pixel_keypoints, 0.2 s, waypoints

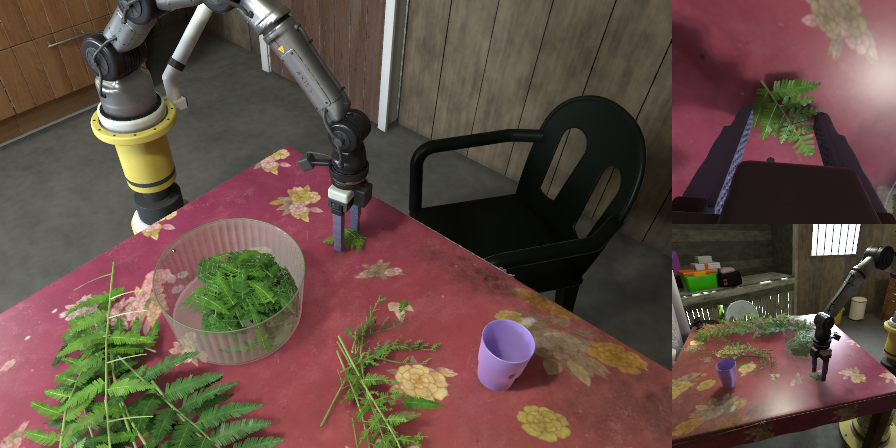R 21 21 1055, 0 72 69, -49 60 -63, 52. Camera 768, 0 -72 -69

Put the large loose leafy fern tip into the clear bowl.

R511429483519487483502518486
